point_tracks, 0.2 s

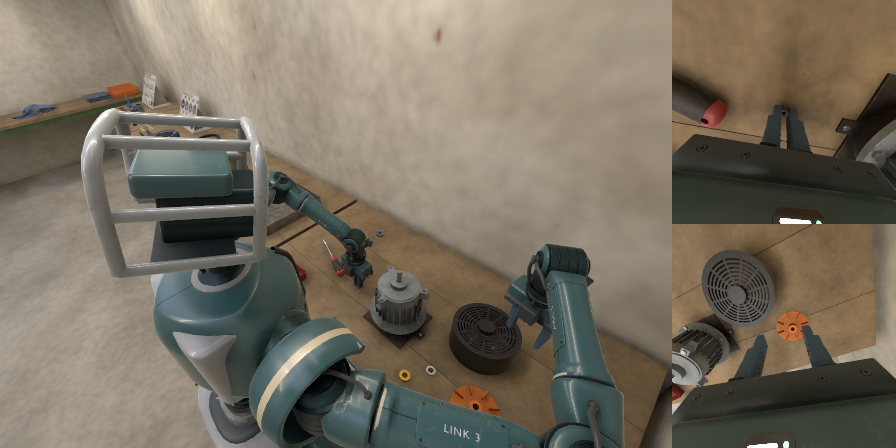R 404 230 650, 9 78 62, 51 50 -70, 50. L 82 217 1108, 11 79 61, 65 41 -65, 9. Base. Camera 869, -10 -79 -61
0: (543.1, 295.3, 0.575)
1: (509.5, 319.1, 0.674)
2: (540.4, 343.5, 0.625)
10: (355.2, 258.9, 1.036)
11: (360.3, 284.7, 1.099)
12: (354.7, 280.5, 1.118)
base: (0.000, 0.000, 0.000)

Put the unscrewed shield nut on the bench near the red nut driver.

0: (543.1, 295.1, 0.576)
1: (509.5, 319.0, 0.674)
2: (540.5, 343.4, 0.625)
10: (355.3, 258.9, 1.036)
11: (359.5, 284.0, 1.102)
12: (355.6, 281.1, 1.115)
